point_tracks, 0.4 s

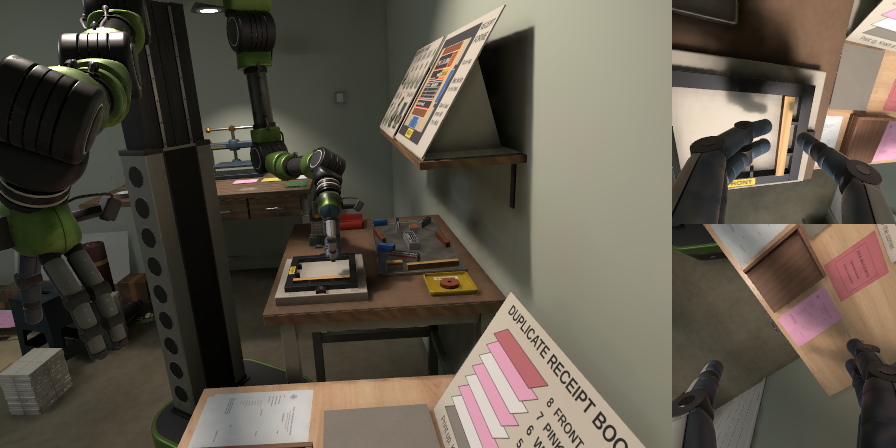R -295 110 476, 7 95 29, 86 9 -50, 126, tips 0 -75 146, 12 74 147, -12 74 147. L -7 73 1069, 7 100 6, 0 6 -100, 26, tips 0 22 145, 12 -21 147, -12 -21 147. Base. Camera 473, -7 -96 -29
0: (36.3, 218.6, 0.441)
1: (32.0, 310.8, 0.512)
2: (105.8, 337.9, 0.439)
3: (0.000, -0.075, 0.146)
4: (0.012, 0.074, 0.147)
5: (-0.012, 0.074, 0.147)
10: (328.6, 204.1, 1.061)
11: (332.1, 254.0, 1.046)
12: (332.3, 251.5, 1.092)
13: (0.000, 0.022, 0.145)
14: (0.012, -0.021, 0.147)
15: (-0.012, -0.021, 0.147)
base: (0.000, 0.000, 0.000)

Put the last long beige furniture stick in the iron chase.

0: (36.7, 218.4, 0.441)
1: (32.3, 310.5, 0.513)
2: (106.1, 337.7, 0.439)
10: (367.2, 199.7, 1.111)
11: (373.4, 246.3, 1.081)
12: (371.6, 246.3, 1.128)
15: (-0.012, -0.022, 0.147)
